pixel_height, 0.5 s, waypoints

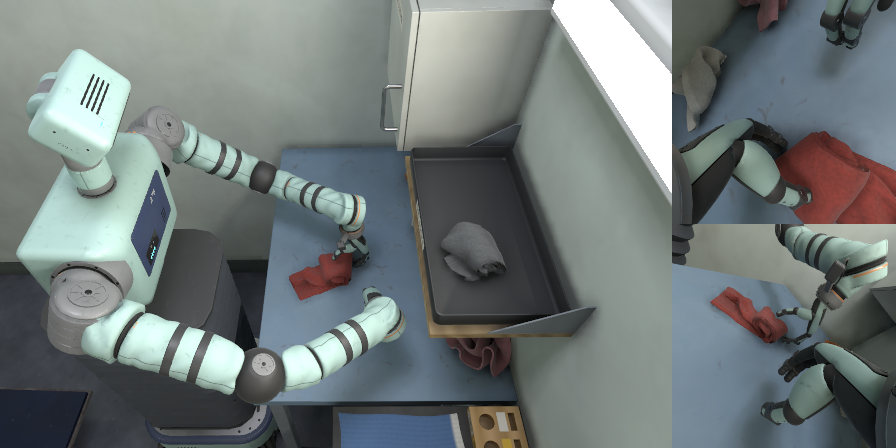R 59 1009 545, 0 100 8, -7 -8 99, 40, tips 12 13 104, 17 66 105, 4 66 105. L 4 1034 716, -52 85 -4, -85 -52 -7, 60, tips 13 -3 104, 17 -76 106, 3 -76 105. Base. Camera 1072, -2 77 63, 100 2 0

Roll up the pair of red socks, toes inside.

R368310063500500500501t500500500i500500500 L344261032500500497499t500498500i500500500m500501500
